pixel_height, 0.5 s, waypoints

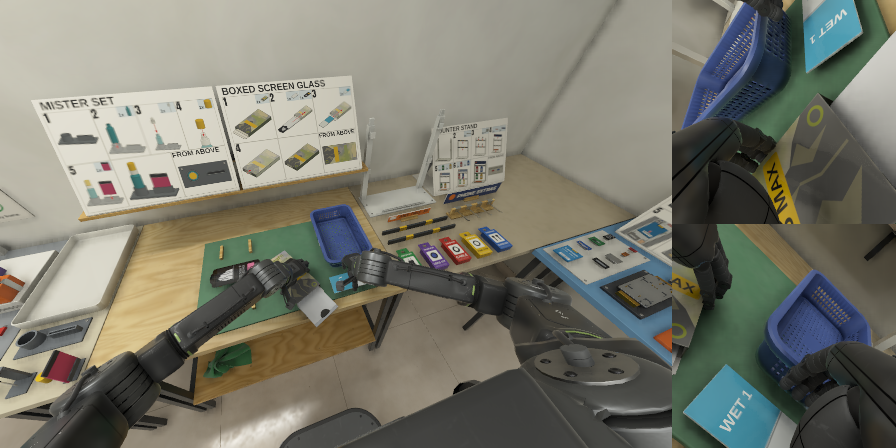R 43 597 368, 0 100 0, -30 0 95, 68, tips 13 -1 104, 18 79 106, 3 80 105, -11 80 102, -23 81 89. L -130 639 380, -22 96 17, -63 -1 -78, 81, tips 12 14 102, 17 -92 103, 3 -92 104, -11 -93 101, -23 -85 87. Base. Camera 662, 0 71 71, 100 0 0

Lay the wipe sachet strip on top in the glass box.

R347279026500500500501t500500500i500500500m501500500r500500500l500500500 L295280022500500500498t502490503i500502501m500504501r500502501l500500500 B500500500
